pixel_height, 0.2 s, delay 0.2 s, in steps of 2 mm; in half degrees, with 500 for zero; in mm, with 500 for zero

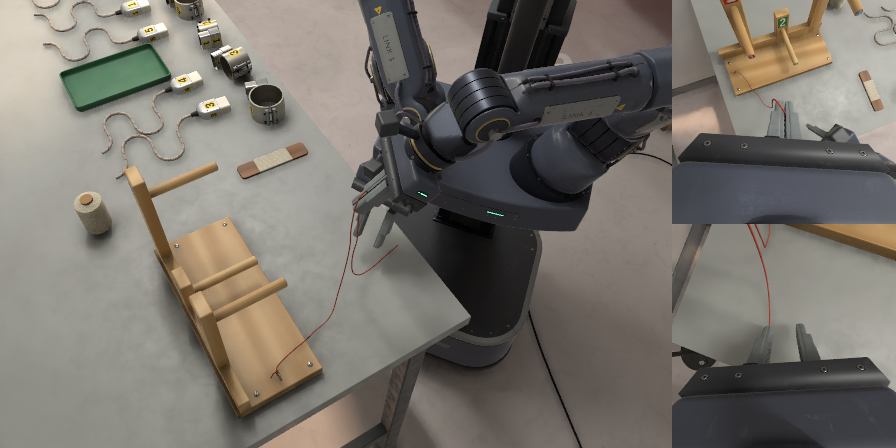R 70 872 604, -30 84 -44, -83 0 56, 32. L 47 682 527, -61 79 -6, -11 0 99, 1. Camera 1708, 1 81 58, 100 -1 0

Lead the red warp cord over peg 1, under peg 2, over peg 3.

R370238417499501500500 L362202513500500500499
